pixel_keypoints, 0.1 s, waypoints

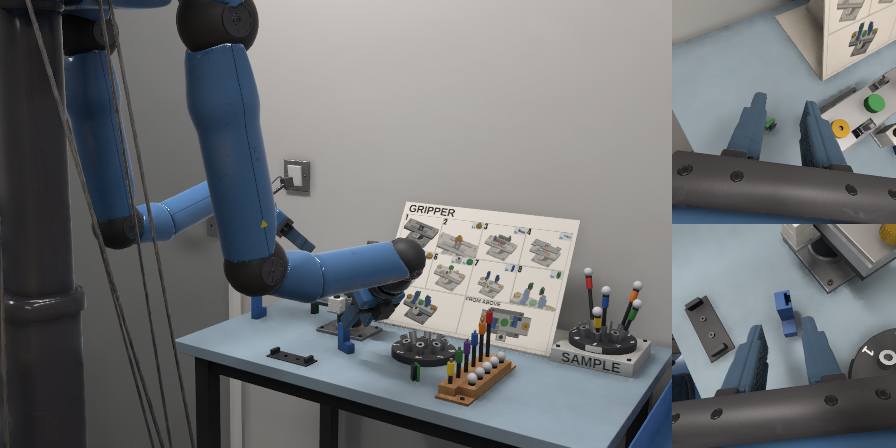R 41 193 1544, -37 58 72, 86 -8 51, 35. L -71 52 1809, 71 62 33, 28 18 -94, 34. Base. Camera 549, 1 -98 -18

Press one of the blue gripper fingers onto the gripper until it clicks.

R544594500508644500529637500 L432484500472535500466528500 B500500500
